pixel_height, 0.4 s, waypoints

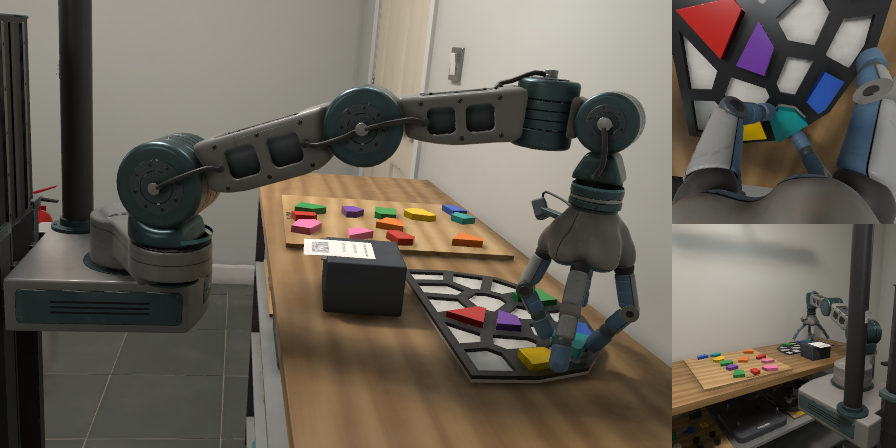R 320 320 768, 0 100 0, 91 0 -42, 38, tips 0 -28 157, 113 0 146, 0 29 157, -113 0 147. Base. Camera 359, 2 26 97, 100 -9 0

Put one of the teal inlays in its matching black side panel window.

R568337030500500500485t500502499i500500500m500496499r500500500 B500500500
